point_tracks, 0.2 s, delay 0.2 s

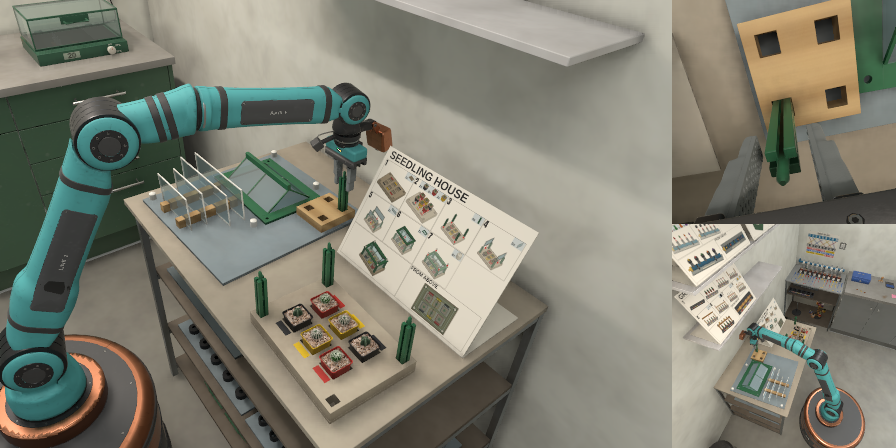R 21 -110 1401, -4 80 60, -65 -47 59, 37. Base. Camera 865, 4 -80 -60
0: (345.5, 141.4, 1.329)
1: (350.2, 186.2, 1.384)
2: (336.1, 177.1, 1.418)
base: (0.000, 0.000, 0.000)

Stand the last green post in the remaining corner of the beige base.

0: (345.0, 145.3, 1.336)
1: (349.7, 189.8, 1.391)
2: (335.7, 180.6, 1.424)
